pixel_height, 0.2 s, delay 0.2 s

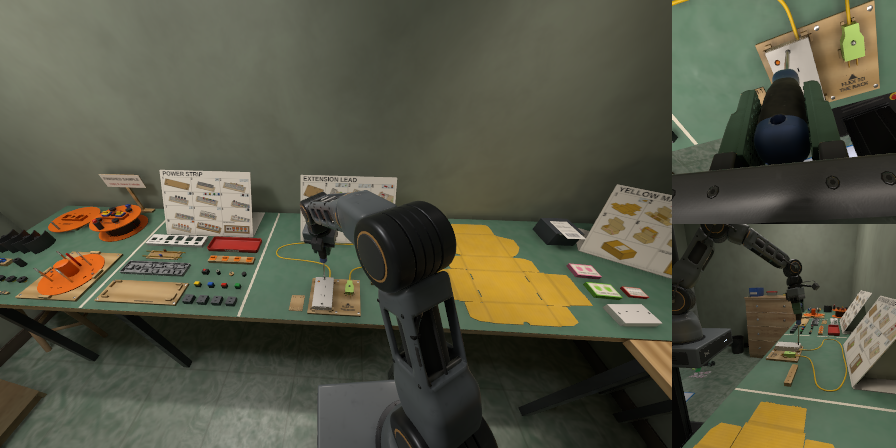R -43 541 505, 4 98 17, 98 0 -22, 31. Base. Camera 745, 0 65 76, 100 0 0

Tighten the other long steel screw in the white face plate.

R322248199500609500491 B500500500
